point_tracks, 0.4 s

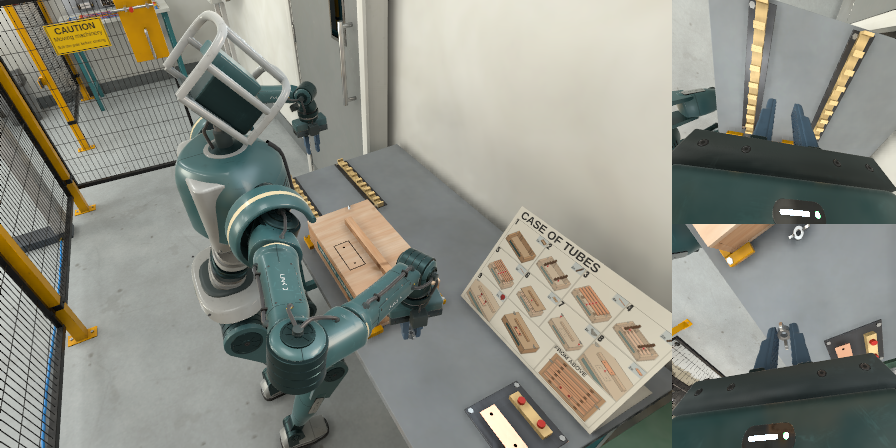R 167 239 912, 7 75 65, 98 -17 10, 17. L -82 -266 1459, 8 74 67, 90 -34 26, 23. Base. Camera 941, -8 -75 -66
0: (412.9, 296.3, 0.834)
1: (402.0, 332.4, 0.910)
2: (417.9, 329.1, 0.914)
10: (307.9, 117.5, 1.378)
11: (317.6, 146.5, 1.464)
12: (306.4, 150.0, 1.453)
base: (0.000, 0.000, 0.000)

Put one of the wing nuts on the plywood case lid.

0: (409.8, 260.0, 0.911)
1: (401.6, 295.6, 0.988)
2: (413.0, 293.3, 0.991)
10: (307.9, 117.4, 1.378)
11: (317.7, 146.4, 1.464)
12: (306.5, 149.9, 1.453)
